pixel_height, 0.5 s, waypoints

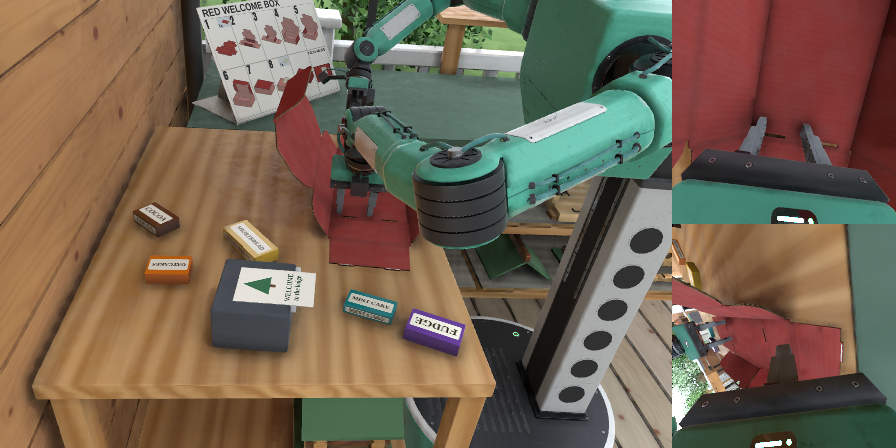R 90 563 1270, -4 72 -69, 2 69 72, 0. L 88 589 951, 1 97 26, 100 0 -3, 50. Base. Camera 605, 5 55 83, 100 -8 0

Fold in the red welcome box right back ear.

R338128042503500500501 L353213003500501501499 B500500500
